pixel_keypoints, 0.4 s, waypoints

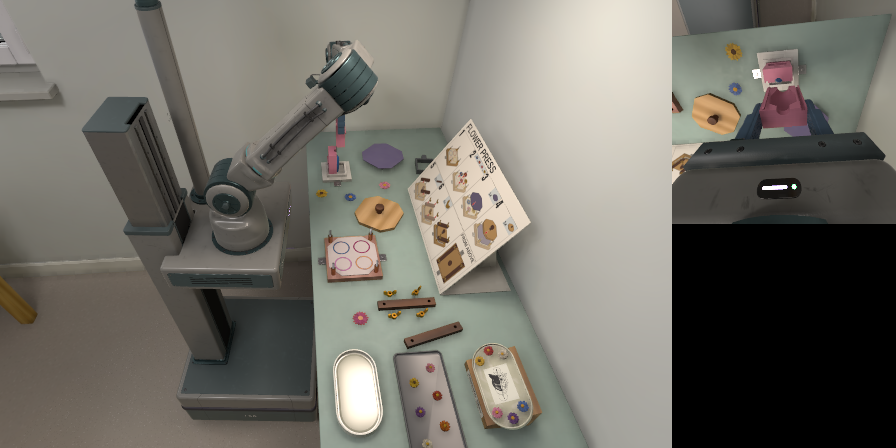R 14 -316 1274, 1 68 73, -8 -73 68, 55. Base. Camera 891, 1 -69 -72

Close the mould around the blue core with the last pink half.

R503305502504365504502348499 B500500500
